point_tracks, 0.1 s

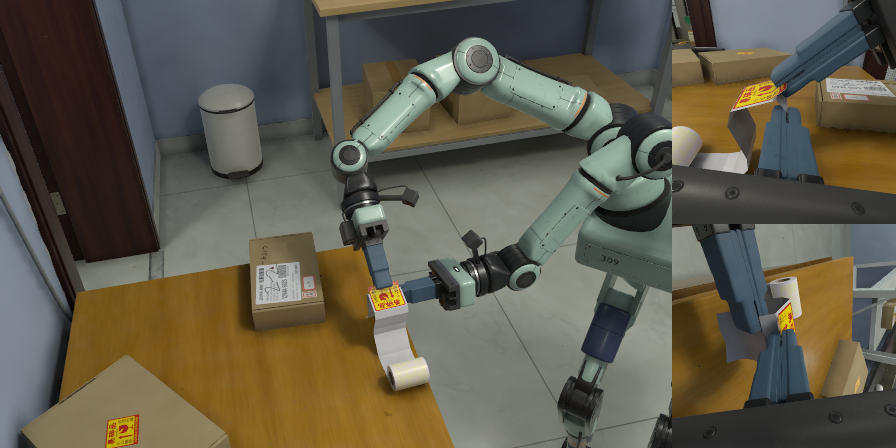R 78 98 1141, 25 93 -27, 12 -30 -95, 0. L 108 123 1163, -96 20 -18, -25 -41 88, 0. Camera 875, -6 -80 -60
0: (363.1, 215.0, 1.173)
1: (380.3, 282.2, 1.150)
2: (382.5, 279.5, 1.131)
10: (462.3, 278.9, 1.185)
11: (395.9, 291.1, 1.172)
12: (399.8, 297.0, 1.154)

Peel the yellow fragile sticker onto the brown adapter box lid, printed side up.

0: (363.5, 217.8, 1.173)
1: (380.7, 285.0, 1.150)
2: (382.9, 282.4, 1.131)
10: (462.5, 281.3, 1.188)
11: (396.2, 293.4, 1.175)
12: (400.1, 299.3, 1.157)
